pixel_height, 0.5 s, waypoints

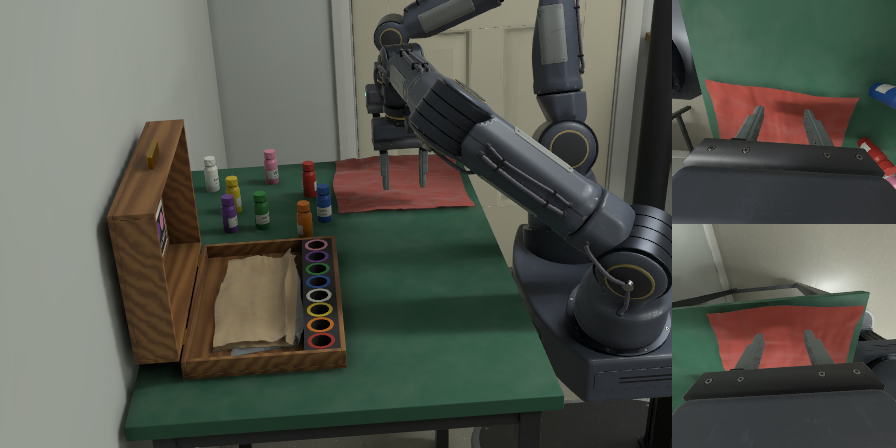R 83 683 1679, 0 100 -1, 100 0 5, 57. L 88 683 1489, 0 100 0, -100 0 -5, 57. Base. Camera 734, -3 46 89, 100 6 0

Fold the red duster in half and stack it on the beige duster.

R395158014500500500500 L404197014500500500500 B500500500
